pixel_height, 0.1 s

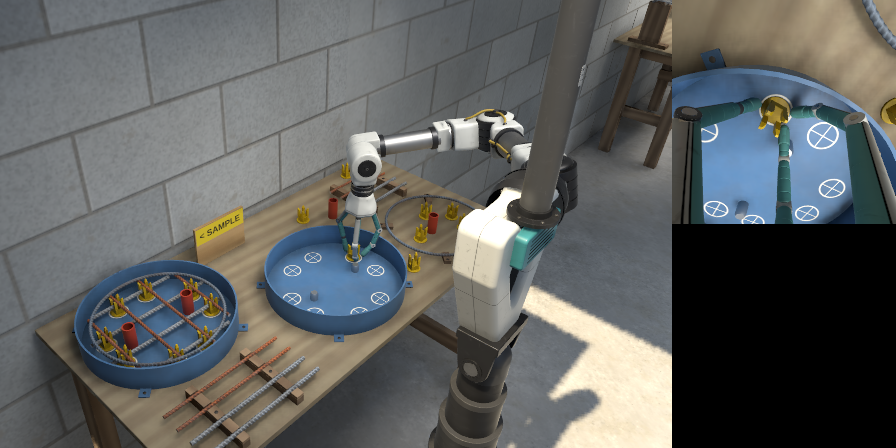R 96 1050 1354, 0 100 -1, 75 0 -66, 35, tips 0 -39 200, 14 8 199, -14 8 199. Base. Camera 1073, 2 57 82, 100 -4 0

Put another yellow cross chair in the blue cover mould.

R356253023500500500499t500501499i500500501m500500500
